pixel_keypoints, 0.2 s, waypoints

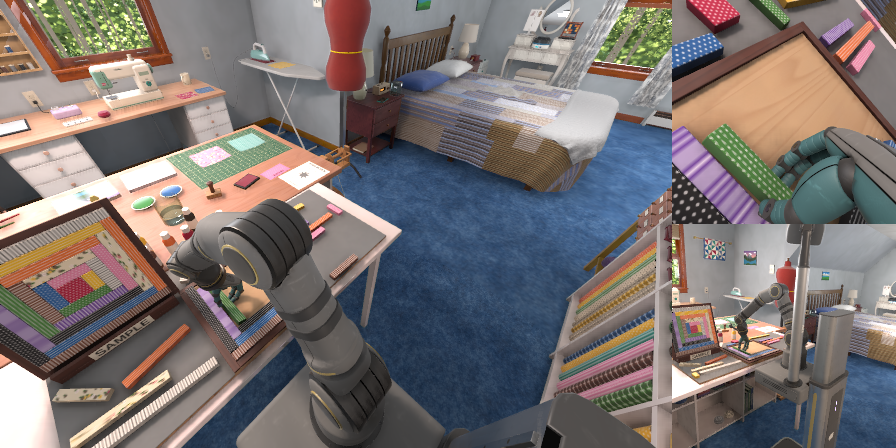R -301 210 692, -28 86 43, 61 -18 77, 18, tips 12 24 104, 20 55 105, 6 55 105. Base. Camera 669, 0 -72 -70

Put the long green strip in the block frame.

R394563496386617505394613488t500509498i499496499m500494498 B500500500
